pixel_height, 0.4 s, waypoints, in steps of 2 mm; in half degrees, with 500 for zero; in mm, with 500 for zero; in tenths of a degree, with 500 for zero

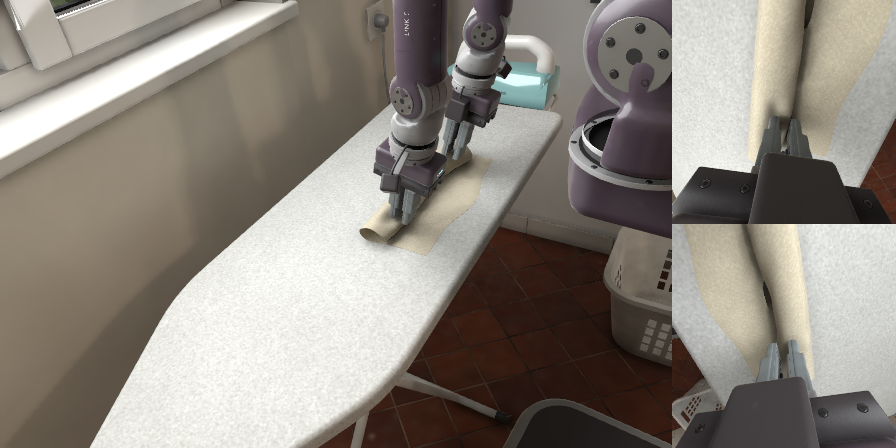R 149 515 874, -21 98 7, -78 -21 58, 12. L 42 529 719, -14 98 17, 79 21 -57, 12. Base. Camera 1445, -7 60 80, 99 12 0

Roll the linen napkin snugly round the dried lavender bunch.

R453148464500500500499 L394202464 B500500500
